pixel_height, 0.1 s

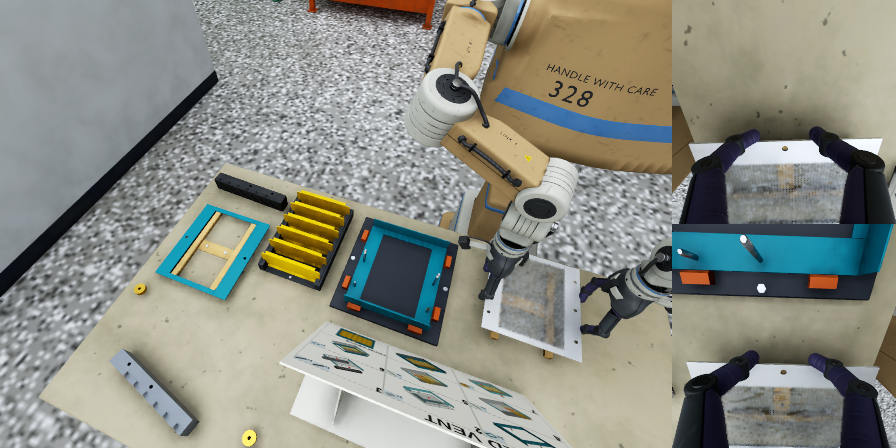R 331 686 317, 6 100 -3, 37 0 93, 55, tips 0 -36 147, 0 35 147. L 521 687 243, -6 100 2, -36 0 -93, 55, tips 0 37 146, 0 -35 147. Base. Camera 740, 0 82 57, 100 1 0

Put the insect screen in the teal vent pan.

R494276081500499498501t500500499i500500500 L585305080501501502501t500500500i500499499
